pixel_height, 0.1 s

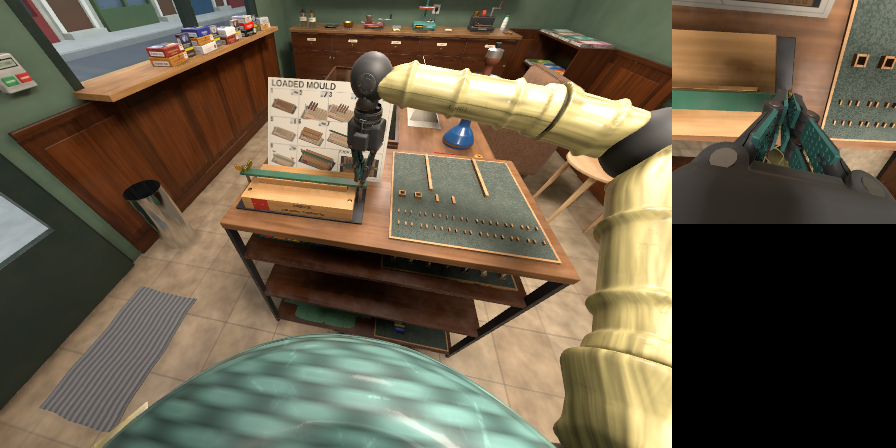R 74 371 526, 1 100 0, 91 -1 -41, 4. Camera 492, 0 74 67, 100 0 0

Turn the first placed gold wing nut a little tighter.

R362172121500509500496
